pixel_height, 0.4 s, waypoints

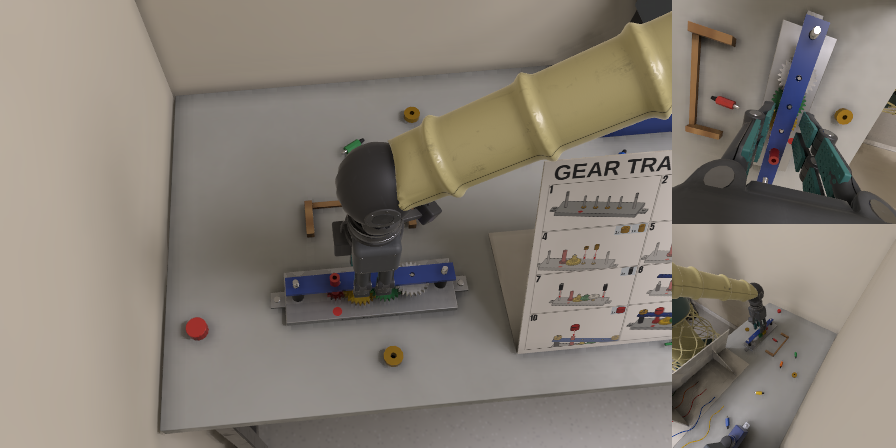R 34 751 320, 0 100 0, 9 0 -100, 35. Camera 829, -2 89 46, 100 2 0

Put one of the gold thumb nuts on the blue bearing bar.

R384304089500520500506
